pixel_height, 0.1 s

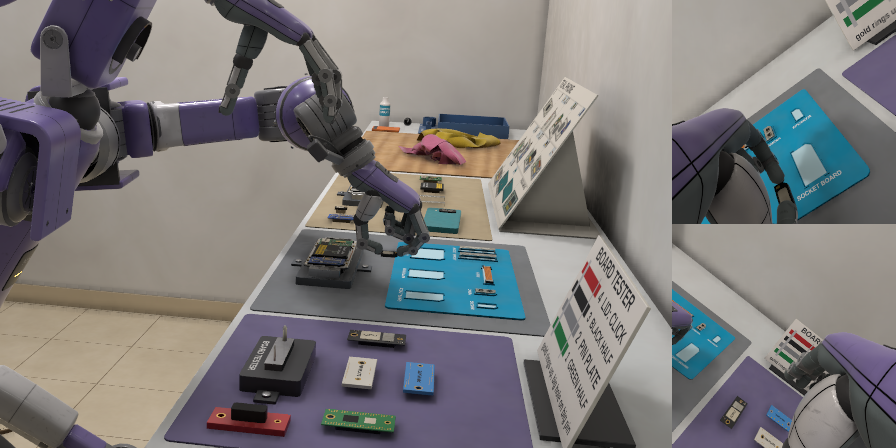R -61 113 927, 0 100 0, 100 0 -6, 96, tips 15 -12 123, 21 106 124, 4 106 125, -13 107 122. L 92 344 1122, 0 100 0, -99 0 13, 10, tips 18 -29 107, 18 -63 108, 7 -44 63, -10 -42 56. Base. Camera 396, 1 26 97, 100 -4 0

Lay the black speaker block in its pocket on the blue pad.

R277107282500500500500 L424264047500500499490t500497497i501505498m500500501r500501501
